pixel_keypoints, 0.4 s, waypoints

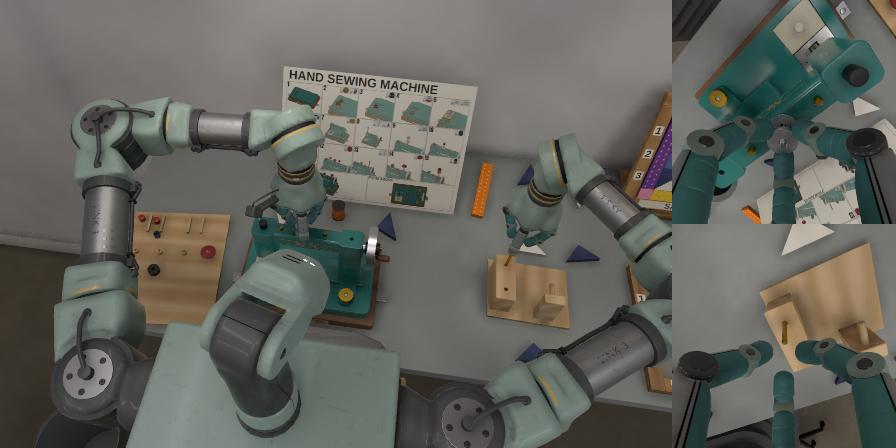R 358 32 1059, -1 56 83, 45 74 -50, 22, tips 0 -19 146, 17 10 146, -16 9 146. L -65 -1 1001, -1 56 83, -94 -30 19, 19, tips 0 16 146, 15 -10 146, -16 -10 146. Base. Camera 1047, 1 -56 -83

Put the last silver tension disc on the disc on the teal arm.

R700469499674511499687535499t500500500i499500500m501500500 L462445512459501509470507512t500497499i496502498m505502498 B500500500
